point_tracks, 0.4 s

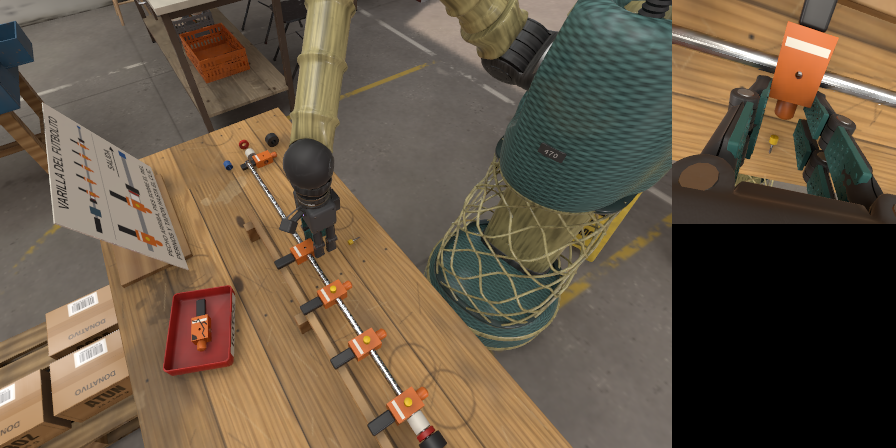R -36 37 786, 5 60 80, -50 -67 54, 33. Base. Camera 734, -4 -61 -79
0: (314.0, 204.8, 0.691)
1: (324.8, 247.9, 0.772)
2: (313.5, 231.4, 0.800)
base: (0.000, 0.000, 0.000)

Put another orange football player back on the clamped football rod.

0: (314.3, 206.5, 0.690)
1: (327.3, 251.6, 0.767)
2: (312.7, 230.4, 0.804)
